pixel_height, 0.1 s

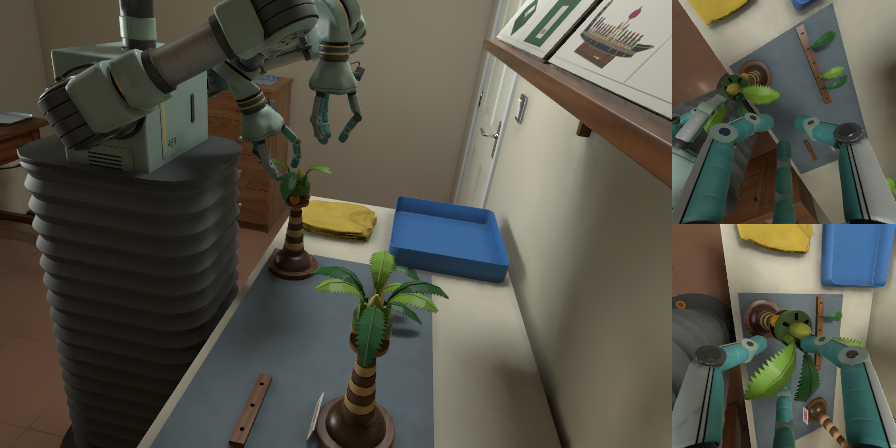R -90 367 1035, 41 90 14, 72 -22 -66, 45, tips 0 -31 147, 26 15 146, -26 15 146. L 16 261 971, 6 100 2, 99 -6 -13, 30, tips 0 23 147, 20 -11 147, -20 -12 147. Base. Camera 648, 4 43 90, 100 -10 0

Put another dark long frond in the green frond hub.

R280167282500500500503t500499500i502501500m499501500 L330134387500500500501t500500500i500500500m500500500 B500500500
